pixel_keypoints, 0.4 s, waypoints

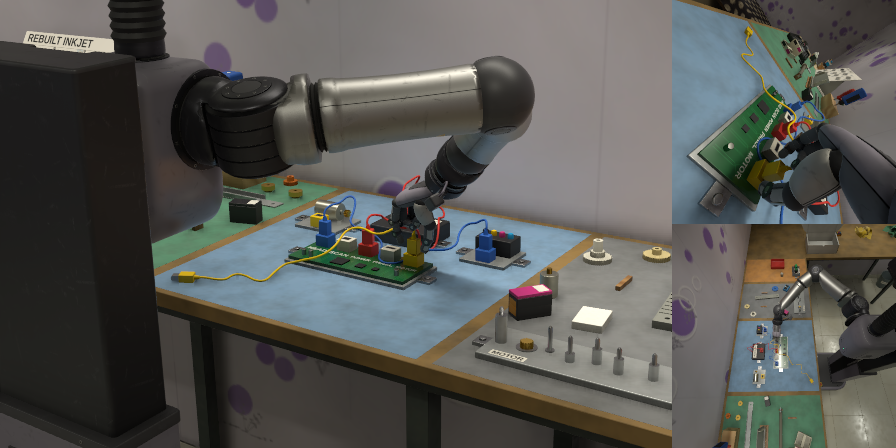R 119 28 1649, 3 89 45, -75 -28 61, 21, tips 13 16 104, 13 63 105, 5 36 63, -8 34 55. Base. Camera 611, -3 -95 -32

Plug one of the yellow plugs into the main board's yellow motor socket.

R555404490567518490545505491t500499500i500500500m500501503r500500499 B500500500
